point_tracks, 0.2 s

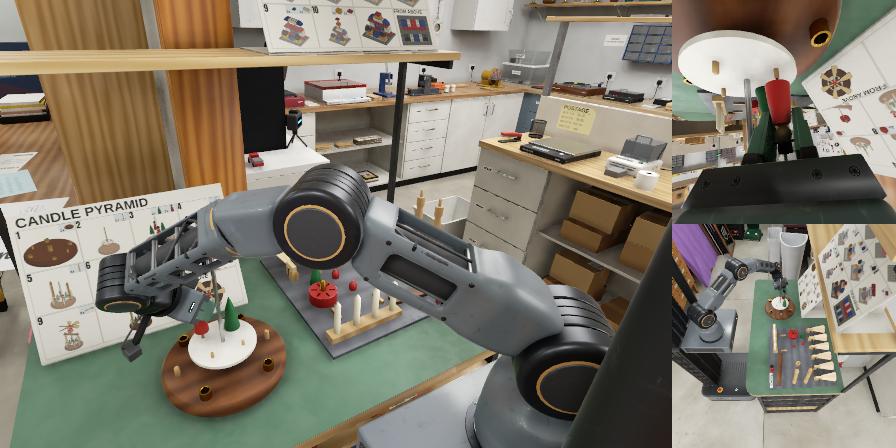R -256 160 730, 29 38 88, -89 -23 39, 22. Base. Camera 622, 2 -88 -47
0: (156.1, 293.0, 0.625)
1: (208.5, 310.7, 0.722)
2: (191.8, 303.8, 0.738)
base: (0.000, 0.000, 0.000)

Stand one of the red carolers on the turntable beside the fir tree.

0: (156.8, 294.6, 0.626)
1: (207.4, 311.6, 0.725)
2: (193.1, 305.5, 0.739)
